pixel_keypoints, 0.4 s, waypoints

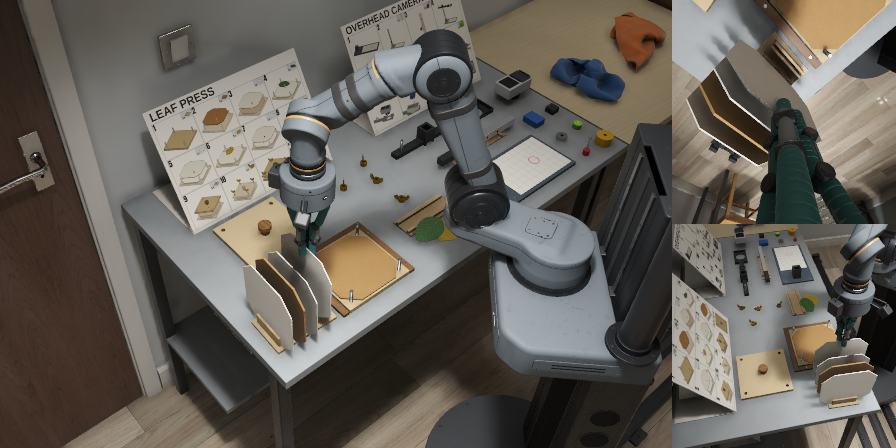R -56 46 1443, -3 71 70, 79 -42 46, 6. Base. Camera 2057, 1 -71 -71

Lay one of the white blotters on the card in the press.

R506429529488507515496504516 B500500500
